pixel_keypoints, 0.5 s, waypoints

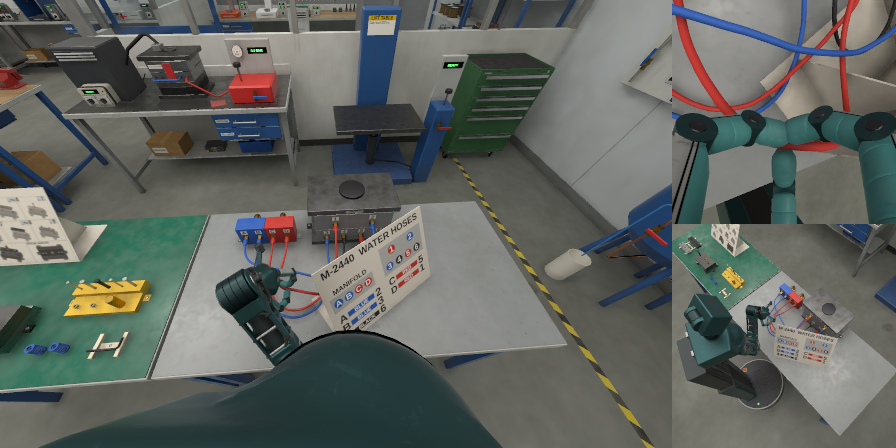R -137 182 657, 46 30 84, 82 21 -53, 5, tips 0 -4 138, 7 4 138, -17 10 134. Base. Camera 800, 0 -63 -78

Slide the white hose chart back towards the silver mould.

R424597490455597487459600493t500510492i486492489m506496497 B500500500
